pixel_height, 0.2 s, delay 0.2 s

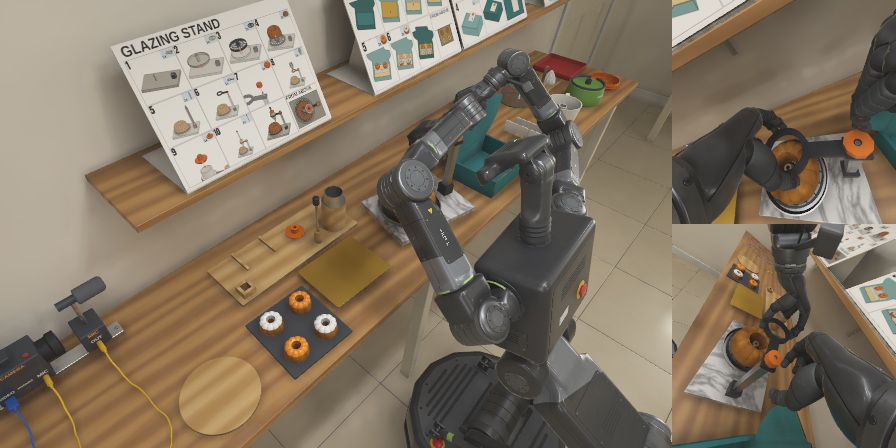R 386 724 1181, -16 99 -3, -90 -16 -40, 24, tips 15 16 124, 15 68 124, 7 43 74, -10 40 66, -21 39 59. L 278 754 1106, 13 97 19, 80 1 -60, 73, tips 10 -4 124, 23 -91 125, 5 -92 126, -10 -43 56, -22 -42 51. Base. Camera 987, 0 69 72, 100 0 0

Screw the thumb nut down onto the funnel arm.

R460127269506451489507t500500500i501515501m500500500r500500500l501500499 L430148235500500499485t510468497i499515500m500514499r500500500l500500500 B500500500
